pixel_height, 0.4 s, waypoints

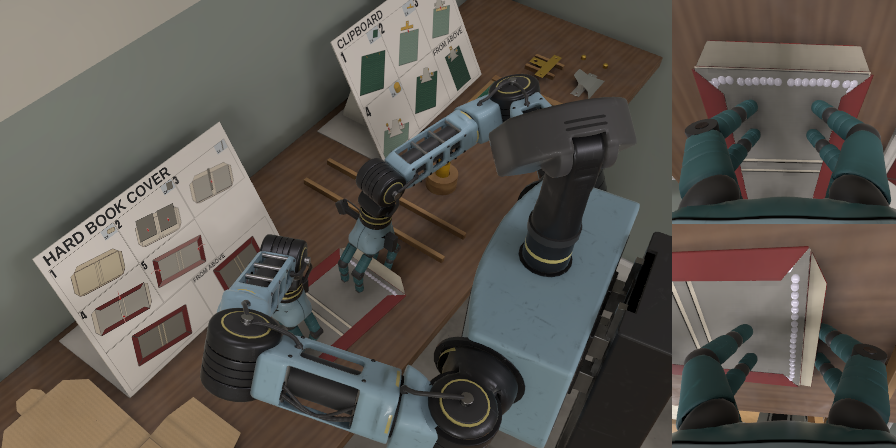R 58 1181 966, -9 99 -9, 68 13 72, 64, tips 19 -40 131, 19 41 131, -19 41 131, -19 -40 131. L -86 1188 820, 0 100 0, -74 0 67, 55, tips 19 36 131, 19 -35 131, -19 -36 131, -19 35 131. Base. Camera 1205, 0 74 68, 100 0 0

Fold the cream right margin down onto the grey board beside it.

R358274029500502499499t500499500i500499500m500499500r500500500 L288337013500500500499t500497500i500498501m500499500r500502500 B500500500
